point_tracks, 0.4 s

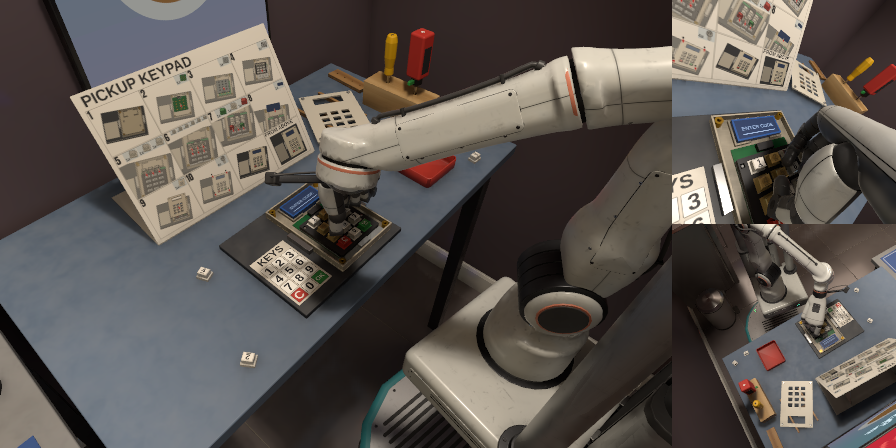R 0 -9 899, -1 69 72, 3 -72 69, 5, tips 25 48 155, 25 86 157, 9 62 99, -14 57 88, -30 56 80. Base. Camera 1542, 1 -69 -73
0: (335.5, 171.1, 0.813)
1: (334.9, 222.8, 0.891)
2: (335.3, 213.9, 0.908)
3: (0.025, 0.048, 0.155)
4: (0.025, 0.086, 0.157)
5: (0.009, 0.062, 0.099)
6: (-0.014, 0.057, 0.088)
7: (-0.030, 0.056, 0.080)
base: (0.000, 0.000, 0.000)

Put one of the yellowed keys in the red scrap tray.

0: (335.3, 164.8, 0.803)
1: (334.7, 216.9, 0.882)
2: (335.0, 209.6, 0.896)
3: (0.025, 0.052, 0.153)
4: (0.026, 0.082, 0.155)
5: (0.009, 0.061, 0.093)
6: (-0.014, 0.058, 0.083)
7: (-0.030, 0.058, 0.075)
